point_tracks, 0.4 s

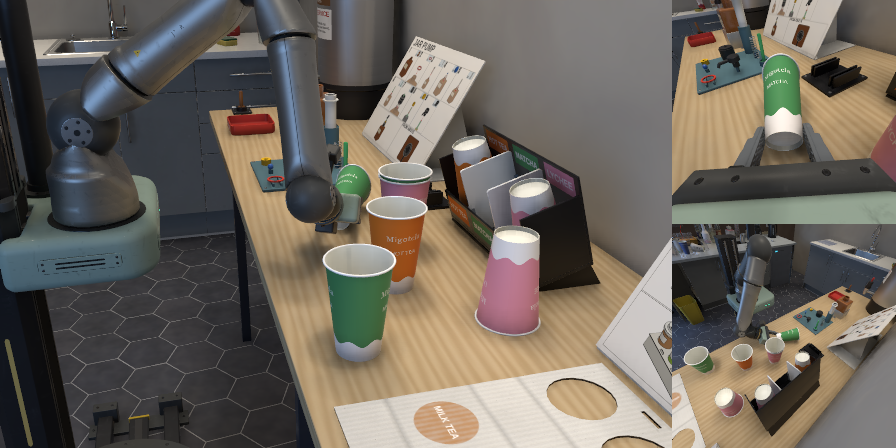R 7 -21 1248, 20 8 98, 97 9 -21, 50. Camera 502, 0 -92 -39
0: (324.4, 204.6, 1.131)
1: (320.5, 210.0, 1.255)
2: (356.9, 213.2, 1.240)

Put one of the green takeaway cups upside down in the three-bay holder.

0: (324.3, 202.0, 1.129)
1: (319.4, 207.8, 1.254)
2: (358.2, 210.9, 1.238)
